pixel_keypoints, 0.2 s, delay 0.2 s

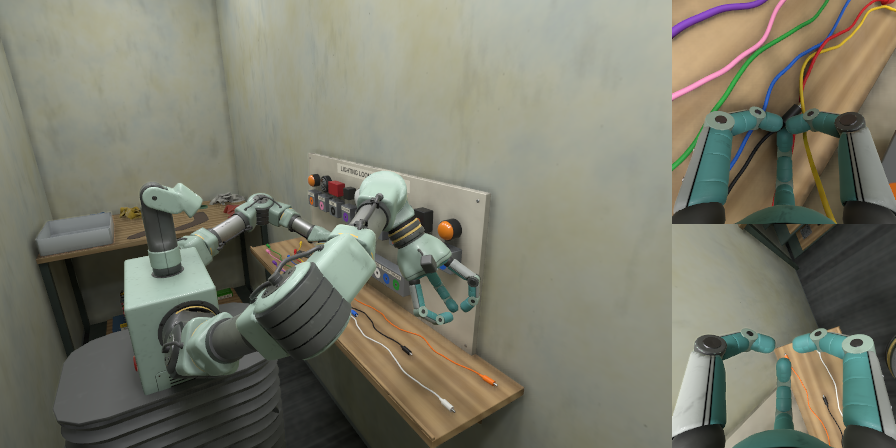R 210 155 645, 53 85 -4, -67 45 59, 23, tips 0 -19 133, 17 9 133, -17 9 132. L -60 201 1423, -15 60 79, -27 -79 55, 6, tips 0 11 130, 11 -4 132, -8 -4 132. Base. Camera 640, -4 -95 -31

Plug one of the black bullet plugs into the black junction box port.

R582544502632626500608638504t500500500i500501500m500500500 L490555480486578479487583483t500498500i494502497m505502496 B500500500
